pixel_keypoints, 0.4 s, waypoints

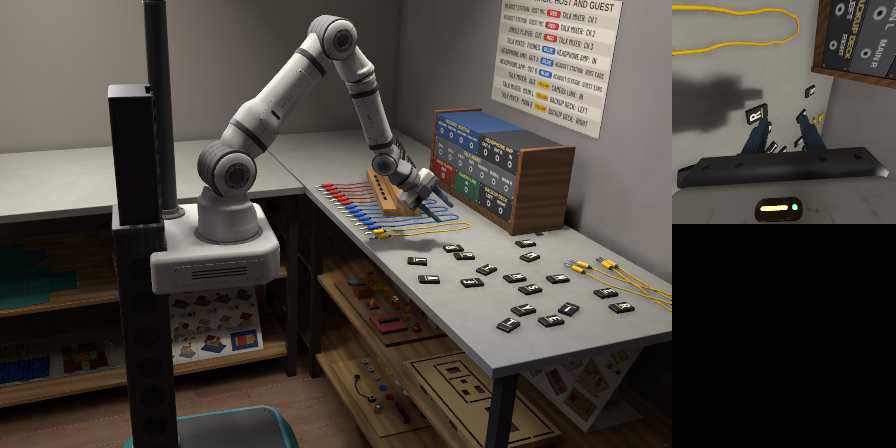R 297 -35 1954, 73 62 30, 65 -76 0, 44. Base. Camera 796, 3 -93 -38

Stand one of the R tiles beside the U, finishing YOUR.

R580448493597500505615485487 B500500500
